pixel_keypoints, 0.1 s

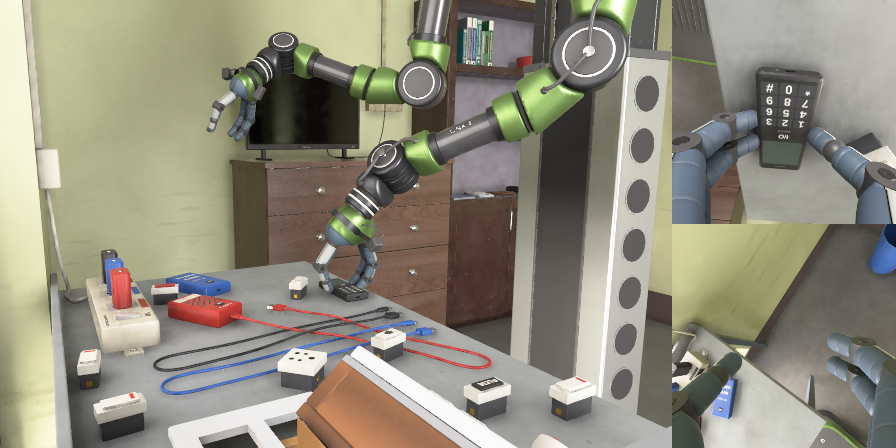R -264 -223 1248, -50 84 20, 39 2 92, 75, tips 0 -47 146, 12 46 146, -12 45 146. L 13 111 985, -12 92 38, -88 8 -47, 42, tips 0 29 145, 12 -30 146, -12 -29 146. Base. Camera 1003, 0 -99 -16

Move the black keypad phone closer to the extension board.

R412290500377352503399362497t500500500i500500500m500501500 L514499500491590498521584501t500504500i500496500m500496500 B500500500
